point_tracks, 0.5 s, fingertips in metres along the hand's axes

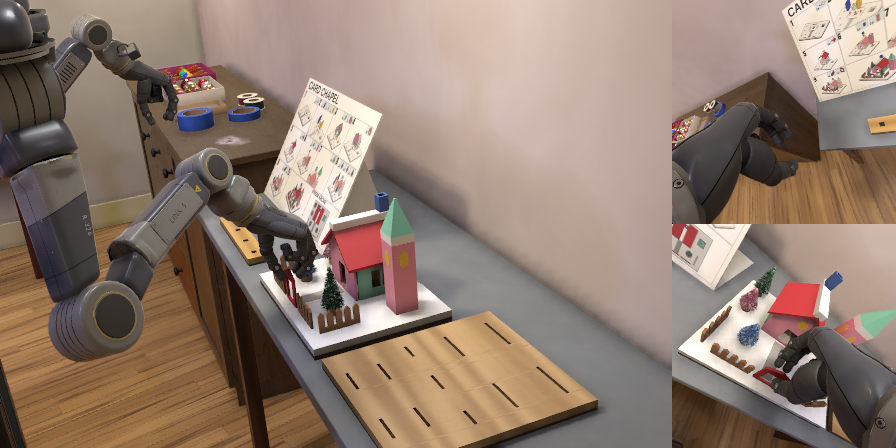R -79 79 1309, 11 91 40, 92 -25 30, 14, tips 15 32 125, 23 62 125, 6 62 126, -10 39 62, -22 40 57. L -393 -239 1728, 9 92 39, -69 34 -64, 28, tips 15 -25 124, 24 -68 125, 6 -68 125, -10 -40 66, -21 -39 59. Base. Camera 635, -9 -92 -39
0: (278.2, 204.5, 1.261)
1: (278.6, 272.4, 1.304)
2: (297.8, 267.0, 1.315)
3 thumb: (0.015, 0.032, 0.125)
4 index: (0.023, 0.062, 0.125)
5 middle: (0.006, 0.062, 0.126)
6 ring: (-0.010, 0.039, 0.062)
7 little: (-0.022, 0.040, 0.057)
10: (149.1, 62.5, 1.681)
11: (149.8, 118.9, 1.713)
12: (167.8, 113.5, 1.743)
13 thumb: (0.015, -0.025, 0.124)
14 index: (0.024, -0.068, 0.125)
15 middle: (0.006, -0.068, 0.125)
16 ring: (-0.010, -0.040, 0.066)
17 little: (-0.021, -0.039, 0.059)
base: (0.000, 0.000, 0.000)

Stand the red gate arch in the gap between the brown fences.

0: (271.8, 181.5, 1.241)
1: (272.5, 251.2, 1.284)
2: (291.9, 246.0, 1.294)
5 middle: (0.006, 0.061, 0.125)
6 ring: (-0.010, 0.039, 0.065)
7 little: (-0.021, 0.039, 0.059)
10: (149.1, 62.6, 1.681)
11: (149.9, 118.9, 1.713)
12: (167.8, 113.6, 1.743)
13 thumb: (0.015, -0.026, 0.124)
